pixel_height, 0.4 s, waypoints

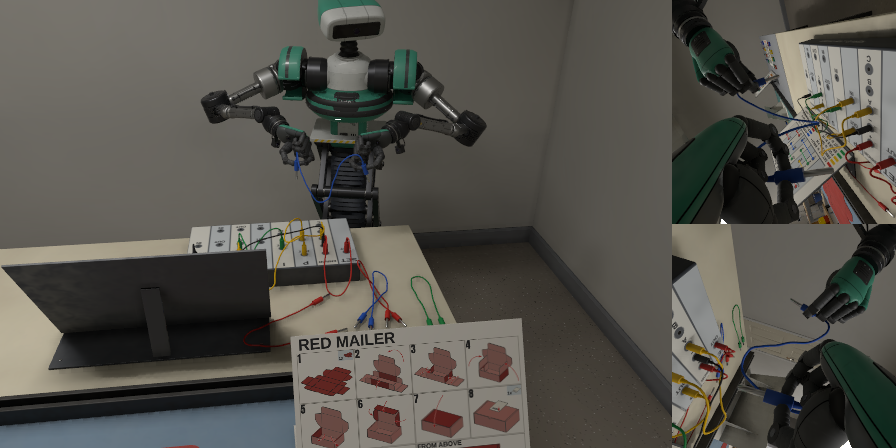R -113 667 1583, -2 44 -90, 100 -1 -3, 2, tips 18 34 107, 19 57 107, 6 45 63, -10 43 56, -22 42 51. L 81 667 1555, -18 44 -88, 98 0 -20, 1, tips 16 -34 107, 23 -56 108, 6 -45 63, -11 -43 56, -22 -42 51. Base. Camera 924, 0 48 88, 100 0 0

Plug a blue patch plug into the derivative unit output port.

R295165256501501500498t500505498i500496498m500500500r500500500l501499501 L362168257500499499499t502489494i498512493m500500500r501501500l500500500 B529394539
